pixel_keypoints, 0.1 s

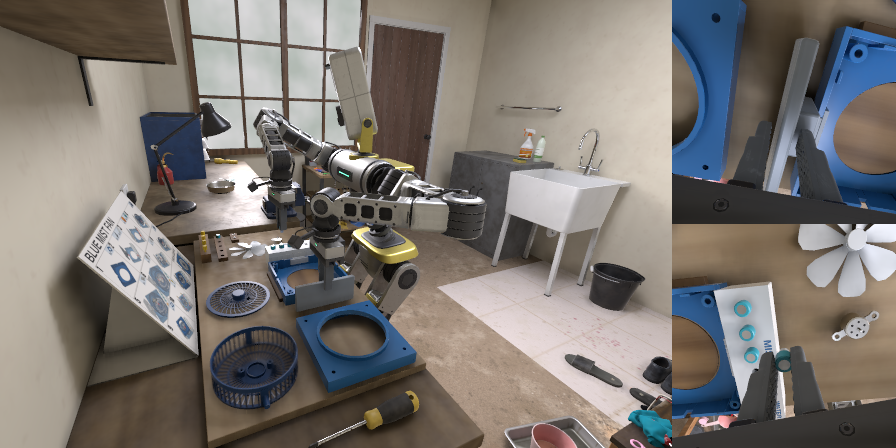R -174 4 1022, -4 93 36, -52 -33 79, 14. L -26 146 804, -2 93 37, -40 -34 85, 24. Base. Camera 514, 3 -93 -36

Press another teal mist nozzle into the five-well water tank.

R456449488458505493455502483 L489520500485578500492591500 B500500500
